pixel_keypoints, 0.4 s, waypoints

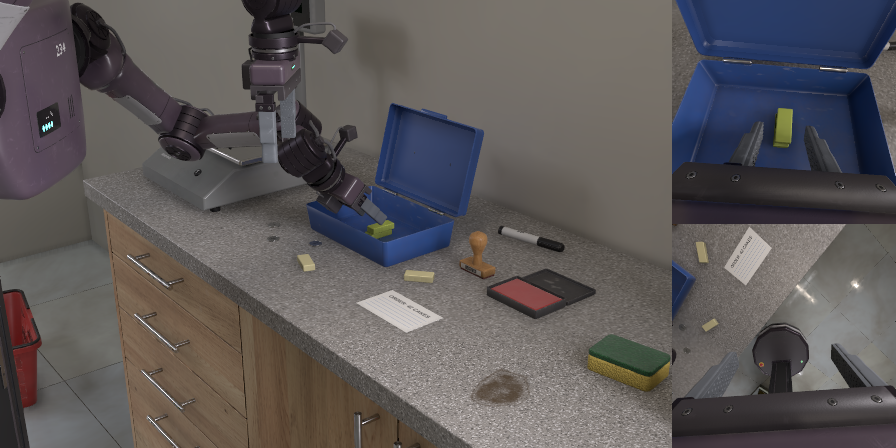R -80 -117 1301, 3 93 37, -16 37 -91, 110. L 64 -21 1721, 60 49 64, 58 30 -76, 48. Camera 685, -3 -93 -37

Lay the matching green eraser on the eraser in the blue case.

R438250500453356500433396500 L484372474534432475512417476
